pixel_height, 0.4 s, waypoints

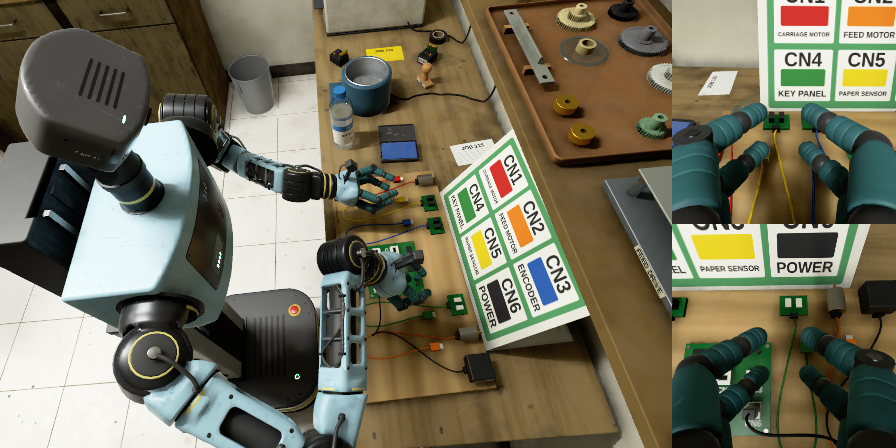R 114 749 291, 64 77 6, 10 0 -100, 26, tips 19 -21 131, 19 21 131, -19 21 131, -19 -21 131. L 75 760 540, 96 28 9, 9 0 -100, 26, tips 19 21 131, 19 -21 131, -19 -21 131, -19 21 131. Base. Camera 879, -6 86 51, 100 7 0

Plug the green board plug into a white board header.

R422304092505500443501t500500500i500500500m500500500r500500500 L387189119500500500500t500499500i500500501m500500501r500500500 B500500500
